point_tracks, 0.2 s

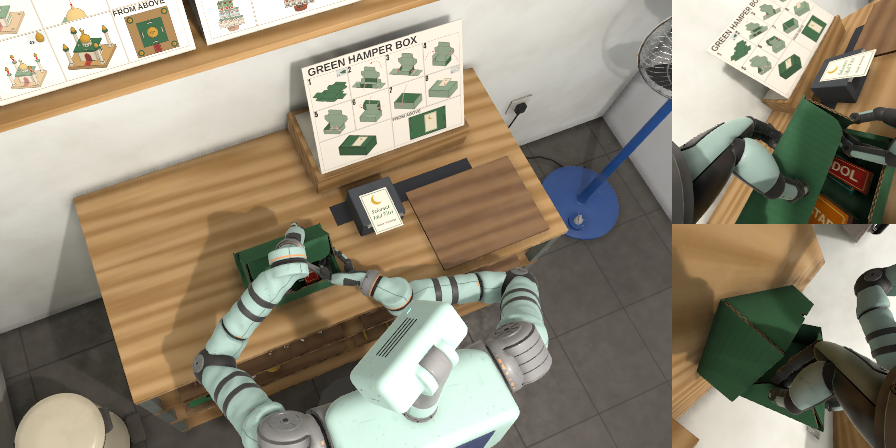R -15 71 1604, -41 -79 45, -91 35 -20, 3, tips 13 28 103, 18 44 105, 4 44 103. L -92 58 1540, -6 37 93, -3 93 -37, 50, tips 11 -8 104, 18 -71 105, 4 -70 105. Base. Camera 1604, 6 -39 -92
0: (349.2, 293.3, 1.550)
1: (333.0, 250.2, 1.607)
2: (324.4, 253.6, 1.602)
3: (0.013, 0.028, 0.103)
4: (0.018, 0.044, 0.105)
5: (0.004, 0.044, 0.103)
10: (296.0, 229.4, 1.429)
11: (295.0, 262.2, 1.527)
12: (296.5, 233.9, 1.553)
13: (0.011, -0.008, 0.104)
14: (0.018, -0.071, 0.105)
15: (0.004, -0.070, 0.105)
base: (0.000, 0.000, 0.000)

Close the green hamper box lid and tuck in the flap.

0: (357.0, 304.9, 1.537)
1: (344.9, 259.2, 1.595)
2: (327.4, 266.1, 1.586)
3: (0.013, 0.016, 0.104)
4: (0.018, 0.061, 0.105)
5: (0.004, 0.059, 0.105)
10: (296.1, 229.8, 1.429)
11: (295.2, 259.4, 1.530)
12: (296.4, 237.0, 1.550)
13: (0.012, -0.013, 0.104)
14: (0.019, -0.071, 0.106)
